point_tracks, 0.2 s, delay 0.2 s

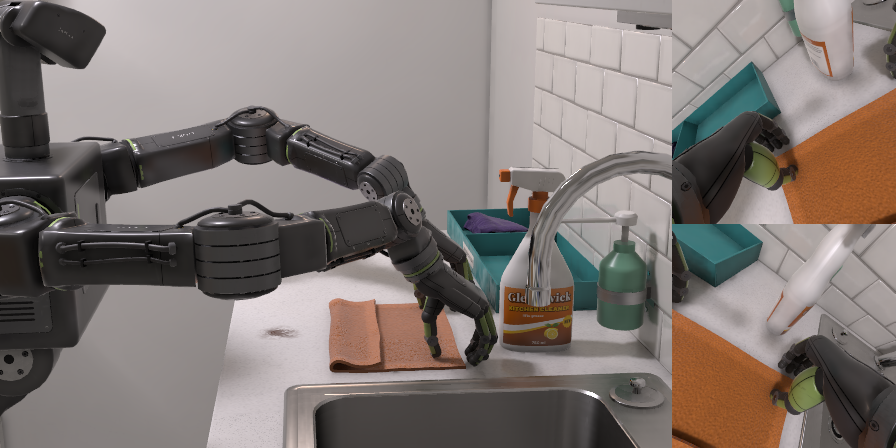R 168 179 1319, -5 94 33, 100 5 3, 34, tips 15 22 124, 21 71 125, 4 71 126, -12 72 122, -27 74 109. L 169 128 1520, -5 98 19, -100 -5 -4, 34, tips 15 -22 124, 21 -71 125, 4 -72 125, -12 -72 121, -27 -74 109. Base. Camera 1438, -2 -97 -25
0: (461.2, 270.5, 1.280)
1: (434.1, 347.5, 1.318)
2: (471.6, 349.2, 1.320)
3: (0.015, 0.022, 0.124)
4: (0.021, 0.071, 0.125)
5: (0.004, 0.071, 0.126)
6: (-0.012, 0.072, 0.122)
7: (-0.027, 0.074, 0.109)
10: (443.6, 229.4, 1.497)
11: (421.6, 300.0, 1.519)
12: (454.2, 301.5, 1.521)
13: (0.015, -0.022, 0.124)
14: (0.021, -0.071, 0.125)
15: (0.004, -0.072, 0.125)
16: (-0.012, -0.072, 0.121)
17: (-0.027, -0.074, 0.109)
base: (0.000, 0.000, 0.000)

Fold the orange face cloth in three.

0: (459.7, 273.4, 1.281)
1: (435.8, 350.4, 1.320)
2: (467.4, 351.8, 1.321)
3: (0.015, 0.026, 0.124)
4: (0.021, 0.066, 0.125)
5: (0.004, 0.066, 0.125)
6: (-0.012, 0.067, 0.122)
7: (-0.027, 0.069, 0.109)
10: (442.8, 232.3, 1.498)
11: (423.6, 303.0, 1.520)
12: (450.8, 304.2, 1.522)
13: (0.015, -0.027, 0.124)
14: (0.021, -0.066, 0.125)
15: (0.004, -0.067, 0.126)
16: (-0.012, -0.067, 0.121)
17: (-0.027, -0.069, 0.109)
